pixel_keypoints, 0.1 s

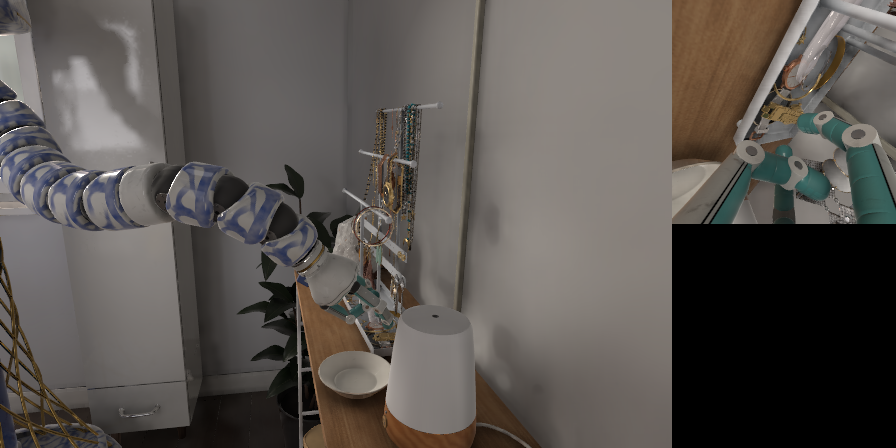R 69 164 703, 67 68 30, 71 -70 -2, 33, tips 0 28 102, 20 11 147, -20 11 147. Camera 370, 0 -97 -23

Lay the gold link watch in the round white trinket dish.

R501592511538672510558642510t500500500i500501500m500500500
